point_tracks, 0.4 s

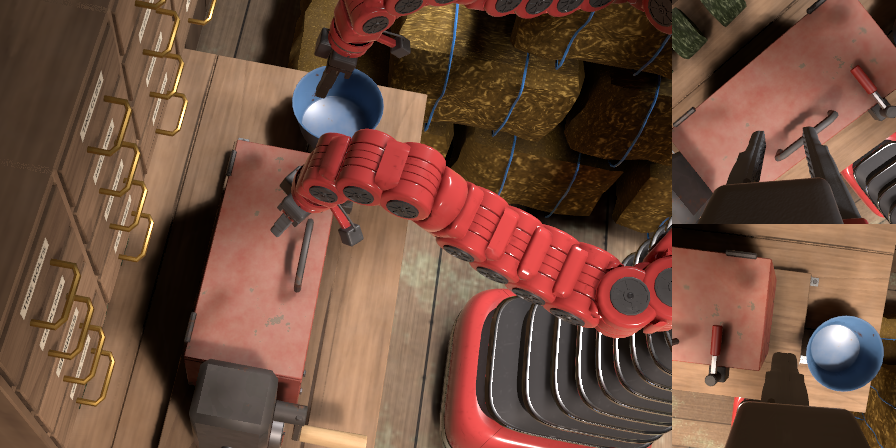R -22 -220 1583, -29 41 86, 13 -88 46, 0. L -73 -5 1470, -30 28 91, 68 -61 41, 34. Camera 1666, 9 -43 -90
0: (343.4, 46.3, 1.479)
1: (320.8, 93.1, 1.578)
2: (322.5, 83.1, 1.587)
10: (308.6, 194.7, 1.361)
11: (299.5, 208.6, 1.481)
12: (274.7, 230.4, 1.459)

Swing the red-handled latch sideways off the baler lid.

0: (341.4, 119.7, 1.490)
1: (312.0, 158.6, 1.587)
2: (314.0, 148.3, 1.596)
10: (312.9, 214.5, 1.384)
11: (297.6, 221.1, 1.504)
12: (269.0, 236.3, 1.480)
